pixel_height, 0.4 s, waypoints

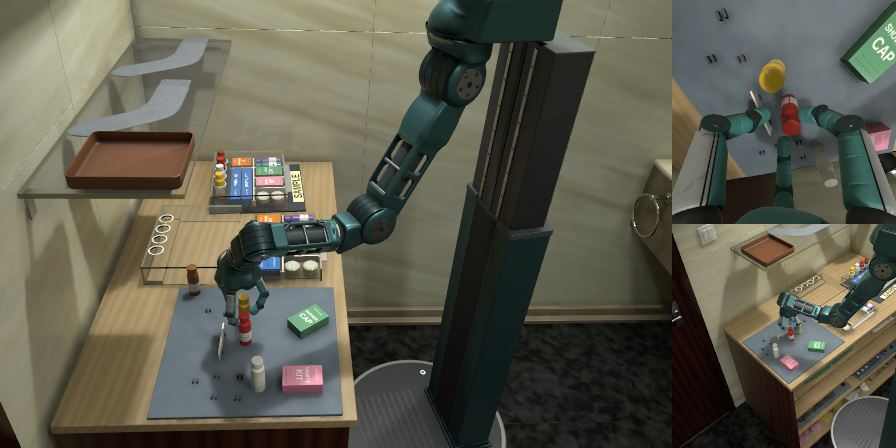R -182 915 964, -1 100 -1, 73 0 -68, 39, tips 0 -27 152, 24 14 152, -24 14 153. Base. Camera 1014, 2 57 82, 100 -4 0

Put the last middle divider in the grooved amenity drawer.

R224309113500466500485t500509500i493497500m507496500 B500500500
